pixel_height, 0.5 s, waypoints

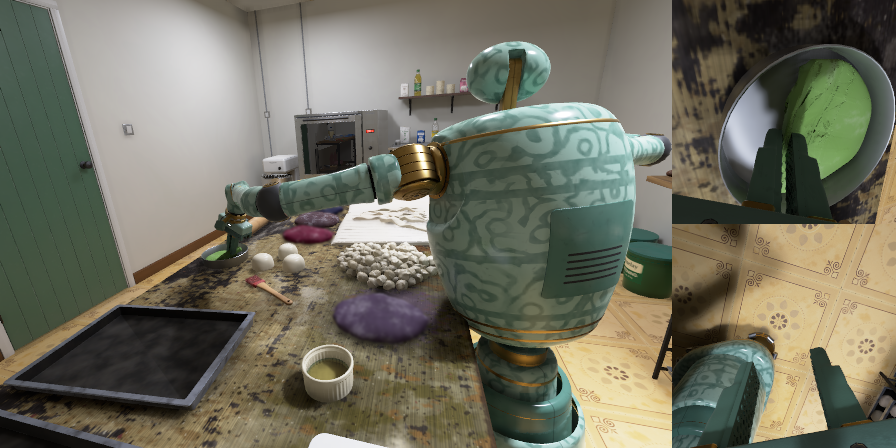R 679 309 1131, 0 100 0, 97 0 22, 40. L -378 400 1004, -31 94 16, -81 -35 48, 5. Base. Camera 445, -2 31 95, 100 6 0

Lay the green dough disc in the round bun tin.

R527197135 L234255024496500494511 B500500500
